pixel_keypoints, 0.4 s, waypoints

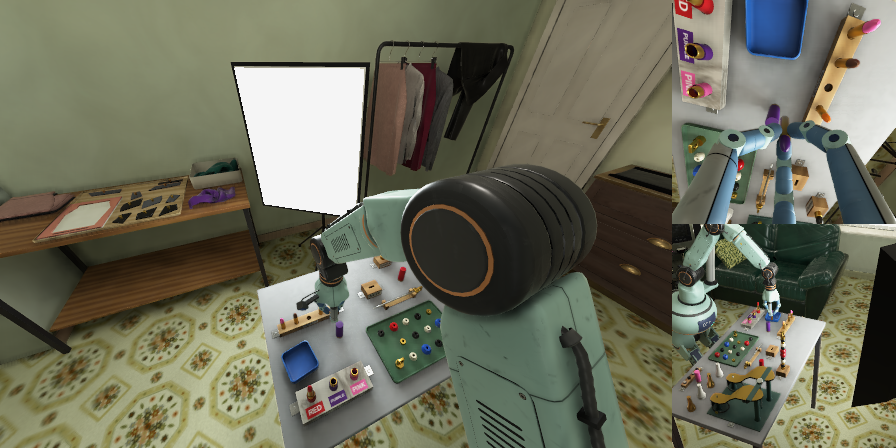R -12 255 650, 0 80 60, -15 -59 79, 8, tips 0 -11 146, 11 7 146, -11 6 146. Base. Camera 709, 0 -81 -59

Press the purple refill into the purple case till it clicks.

R496654321497699345495686338t500507497i489495494m510495494 B500500500
